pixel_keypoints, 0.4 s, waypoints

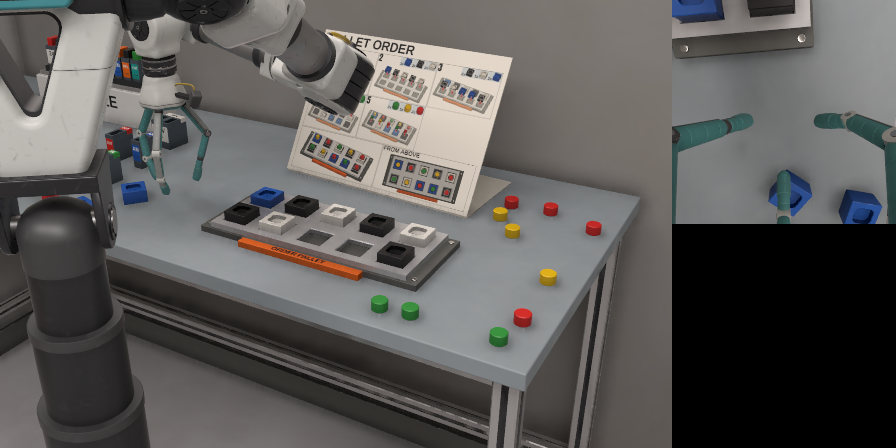R -304 -84 1537, 2 89 45, -91 20 -36, 74, tips 0 -44 200, 37 21 199, -38 21 199. Base. Camera 675, -2 -89 -45

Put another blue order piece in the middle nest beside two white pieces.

R290335534319412541275434524t500500500i500500500 B500500500
